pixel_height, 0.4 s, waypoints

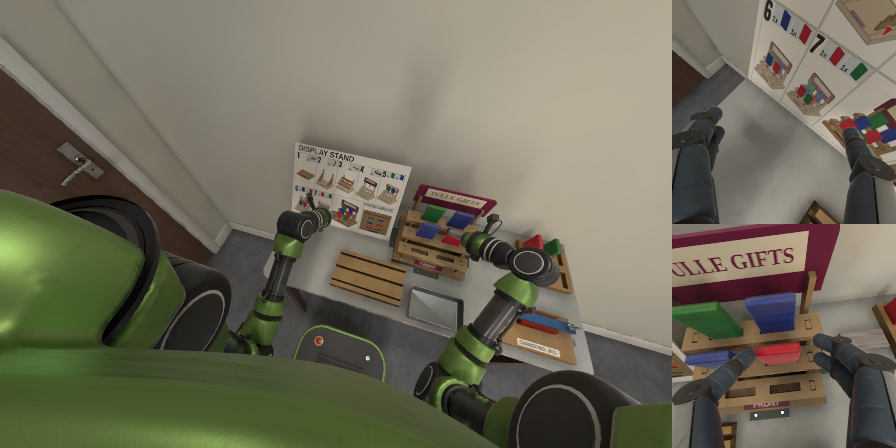R 409 621 339, 23 72 65, 94 0 -33, 63, tips 0 -41 145, 12 39 146, -12 40 147. L -79 697 447, -17 82 54, 95 0 30, 126, tips 0 75 145, 12 -74 147, -12 -74 147. Base. Camera 808, 0 86 52, 100 0 0

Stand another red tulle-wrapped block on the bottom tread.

R497236205501553497501t500500500i500500500m500500500 L314217111500500500500 B500500500
